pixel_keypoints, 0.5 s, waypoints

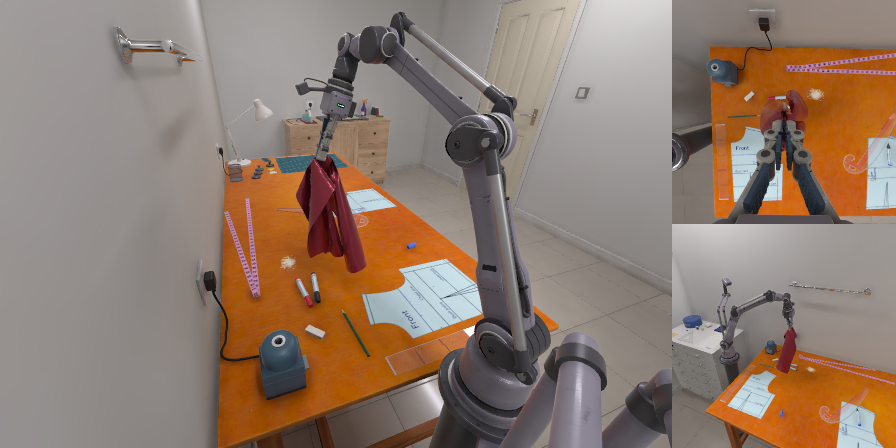R -37 -181 704, -30 87 39, -31 -47 82, 3. Camera 633, 0 -87 -49

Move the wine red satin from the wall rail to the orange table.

R492335506483410507479405515
